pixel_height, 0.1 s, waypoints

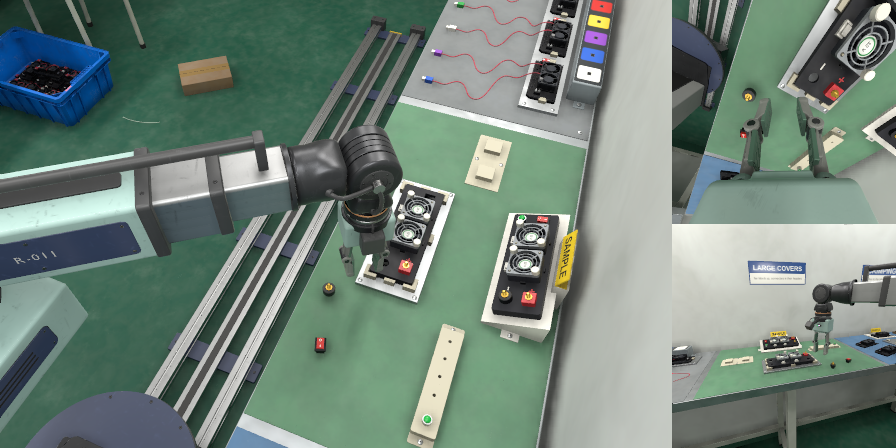R 40 726 481, 1 100 1, 98 -1 21, 33. Base. Camera 796, 0 79 61, 100 0 0

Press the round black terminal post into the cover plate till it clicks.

R335271062499458500500 B500500500
